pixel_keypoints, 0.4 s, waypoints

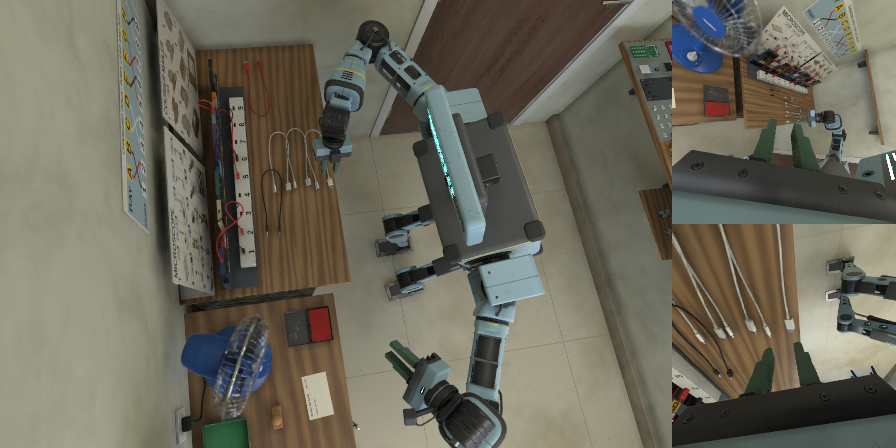R -21 -173 1456, -10 57 81, 96 -16 23, 28. L 125 276 989, -60 -49 63, 27 -87 -41, 22. Base. Camera 1436, 11 -28 -95

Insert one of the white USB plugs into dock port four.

R495393536486433535501430533 L597748500
